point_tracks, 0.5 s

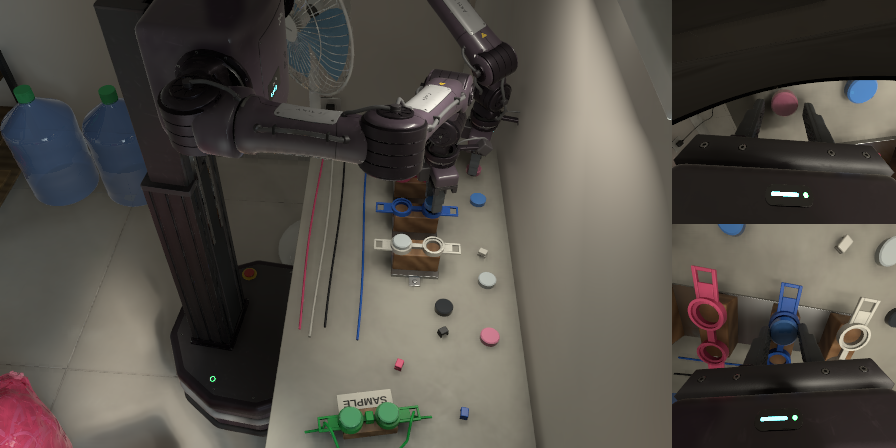R 210 -52 1314, 1 66 75, 18 74 -65, 35. L 337 -150 1483, 1 65 76, -34 71 -61, 50. Base. Camera 1057, -1 -65 -76
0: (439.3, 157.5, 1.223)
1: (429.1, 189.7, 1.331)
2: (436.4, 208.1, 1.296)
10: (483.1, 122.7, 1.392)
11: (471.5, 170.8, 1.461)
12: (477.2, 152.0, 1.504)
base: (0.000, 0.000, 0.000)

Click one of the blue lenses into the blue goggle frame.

0: (438.8, 159.7, 1.228)
1: (429.3, 193.2, 1.333)
2: (435.2, 208.3, 1.303)
10: (483.0, 122.8, 1.392)
11: (471.4, 170.8, 1.461)
12: (477.1, 152.0, 1.504)
